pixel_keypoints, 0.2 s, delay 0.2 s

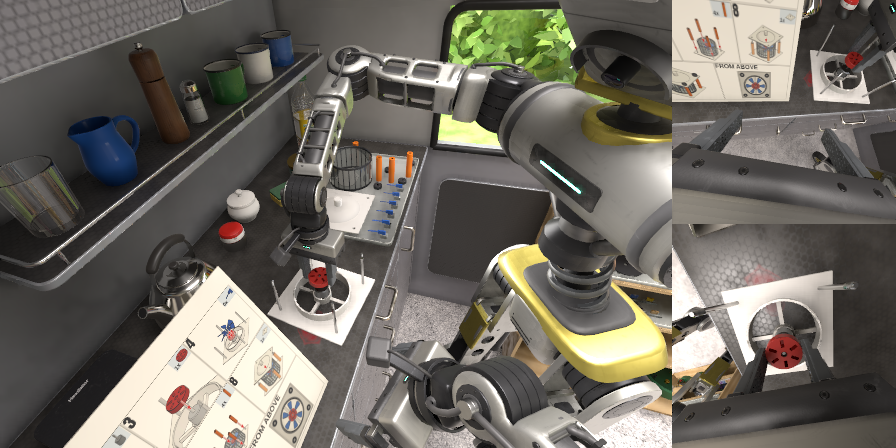R -35 107 720, 8 75 66, -92 -20 34, 47. L 49 227 477, -46 35 82, 59 -57 57, 110. Base. Camera 1491, -8 -75 -66

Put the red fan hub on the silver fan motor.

R475516507495583509470573504 L592749499 B500500500
